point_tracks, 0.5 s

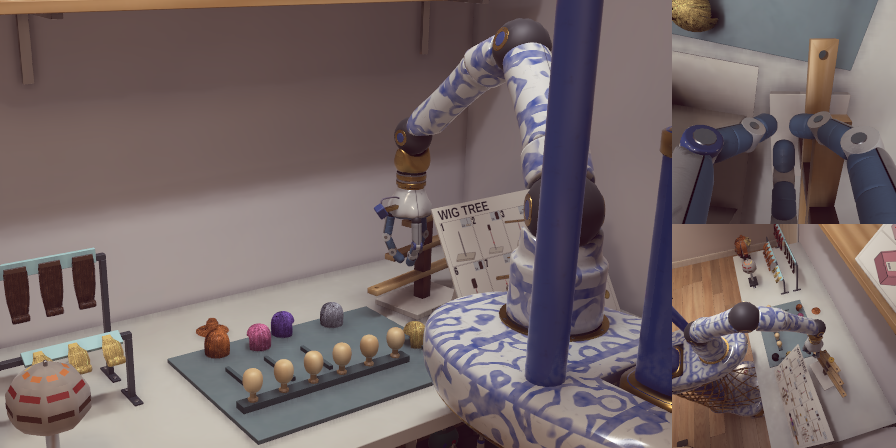R 146 66 1795, -2 95 31, -27 -30 91, 13, tips 0 -15 147, 12 7 147, -13 7 146. Base. Camera 747, 1 -95 -30
0: (409.3, 199.0, 1.758)
1: (409.5, 258.2, 1.780)
2: (403.9, 252.8, 1.810)
3: (0.000, -0.015, 0.147)
4: (0.012, 0.007, 0.147)
5: (-0.013, 0.007, 0.146)
base: (0.000, 0.000, 0.000)

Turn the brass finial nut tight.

0: (414.9, 187.3, 1.747)
1: (416.3, 247.0, 1.769)
2: (407.9, 241.9, 1.798)
4: (0.013, 0.007, 0.147)
5: (-0.013, 0.007, 0.147)
